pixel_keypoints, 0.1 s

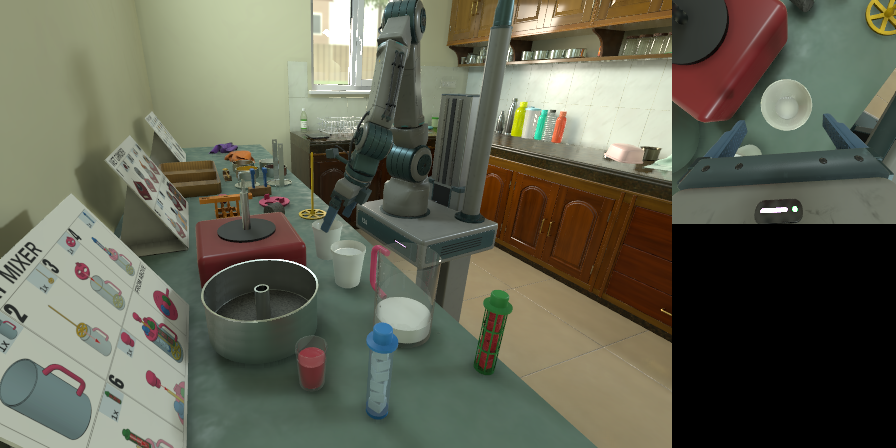R 3 -13 904, -37 77 51, 46 -33 82, 110. Base. Camera 447, 1 -93 -38

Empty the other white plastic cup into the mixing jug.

R513413462490495450516470461 B500500500
